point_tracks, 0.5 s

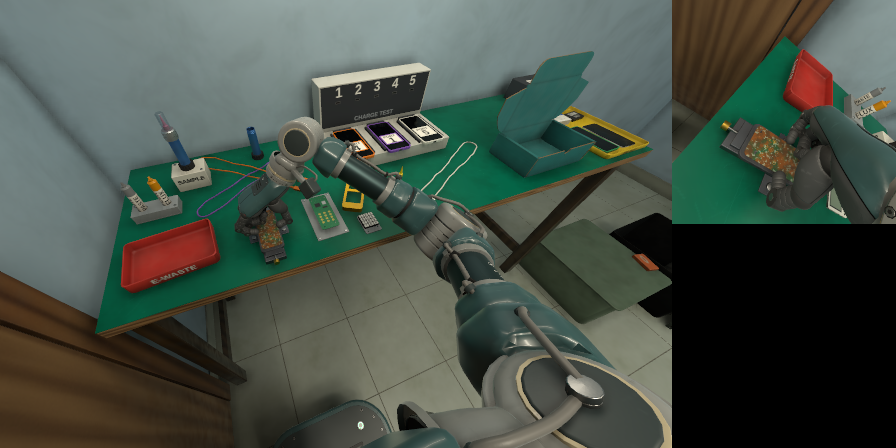R -153 16 559, 0 65 76, -93 27 -24, 24, tips 16 18 107, 17 71 108, 6 43 74, -10 40 66, -22 39 60. Camera 454, 0 -65 -76
0: (253.2, 189.7, 0.468)
1: (276.1, 227.6, 0.565)
2: (256.3, 233.1, 0.554)
3: (0.016, 0.018, 0.107)
4: (0.017, 0.071, 0.108)
5: (0.006, 0.043, 0.074)
6: (-0.010, 0.040, 0.066)
7: (-0.022, 0.039, 0.060)

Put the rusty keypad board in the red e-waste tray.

0: (253.8, 189.7, 0.469)
1: (273.1, 228.6, 0.563)
2: (260.6, 232.1, 0.557)
3: (0.017, 0.022, 0.106)
4: (0.018, 0.067, 0.106)
5: (0.006, 0.043, 0.069)
6: (-0.010, 0.041, 0.061)
7: (-0.021, 0.040, 0.056)
